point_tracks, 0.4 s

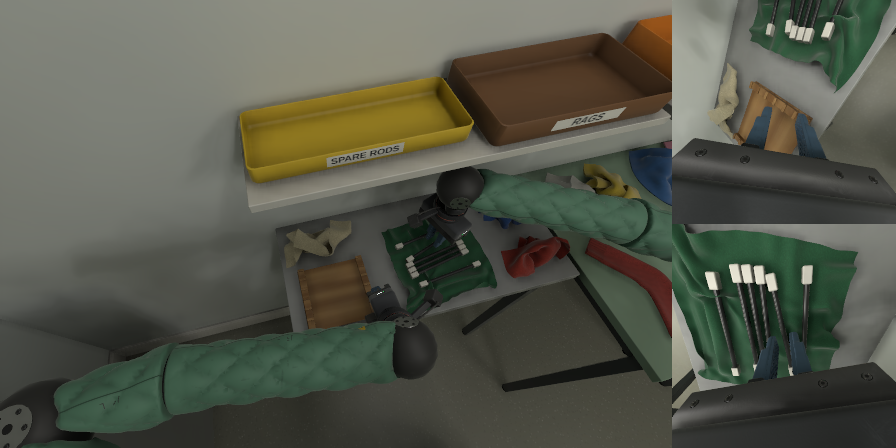R 249 37 798, 3 53 85, -56 -69 45, 17. L 96 166 687, -6 -11 99, 39 91 12, 34. Base. Camera 748, -3 -52 -85
0: (446.4, 211.0, 0.696)
1: (438.6, 242.9, 0.790)
2: (428.3, 232.4, 0.807)
10: (392.6, 322.1, 0.568)
11: (383.7, 310.0, 0.691)
12: (374.5, 288.1, 0.684)
base: (0.000, 0.000, 0.000)

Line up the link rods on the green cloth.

0: (444.1, 215.9, 0.713)
1: (436.8, 246.5, 0.806)
2: (426.8, 236.2, 0.823)
